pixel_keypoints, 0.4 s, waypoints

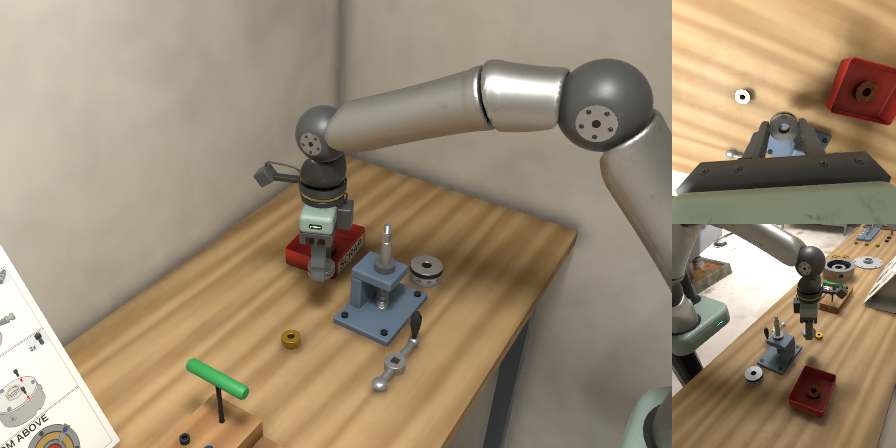R -23 61 1065, -2 83 56, 16 -55 82, 41. Camera 747, 2 -83 -56

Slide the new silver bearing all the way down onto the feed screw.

R520393462518514468515486462
